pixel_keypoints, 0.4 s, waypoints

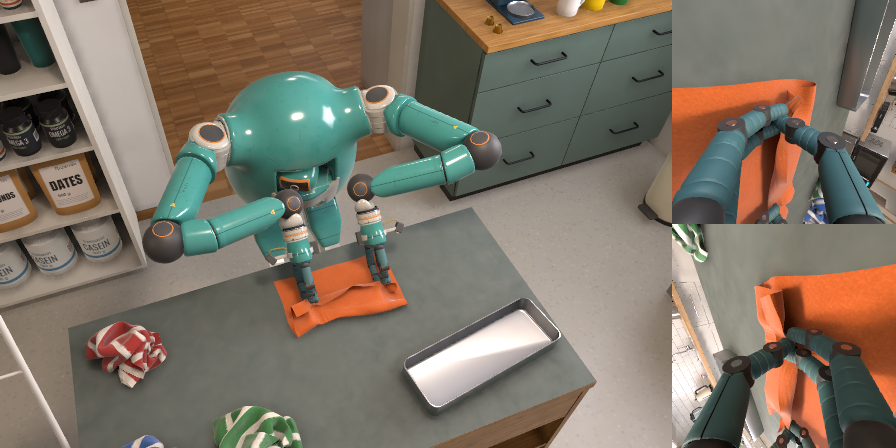R -61 180 1445, 23 97 11, -23 -5 97, 0, tips 0 3 142, 12 12 145, -12 3 146. L 119 139 1481, 24 97 10, 22 5 -97, 0, tips 0 -3 142, 12 -4 145, -12 -11 145. Base. Camera 2101, -1 -66 -76

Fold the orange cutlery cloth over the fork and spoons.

R463538500476611495472607505t500480503i500504501m500512501 L535512500549583495544580505t500520503i500489501m500496501 B500500500
